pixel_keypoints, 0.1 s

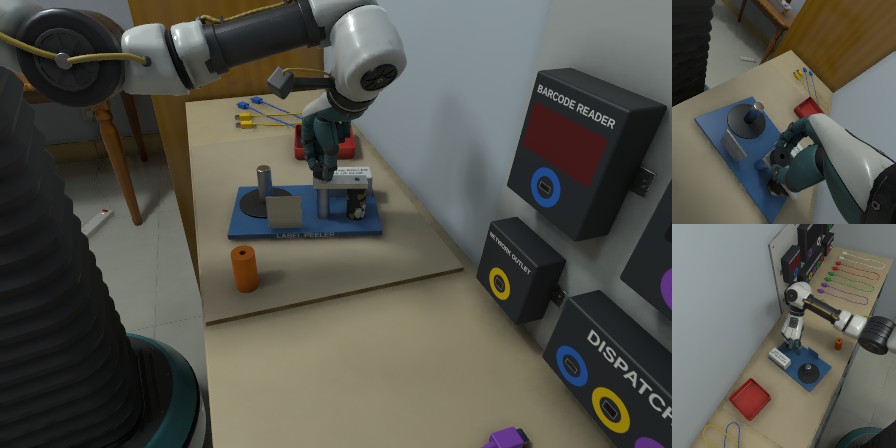R -21 -90 680, 0 81 59, -42 -54 73, 23, tips 16 27 124, 24 66 125, 6 66 125, -10 43 56, -22 42 51. Base. Camera 443, 1 -81 -59

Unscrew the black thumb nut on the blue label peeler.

R485300503489424496483402505t500498500i500502500m500502500r500500500l501499501 B500500500
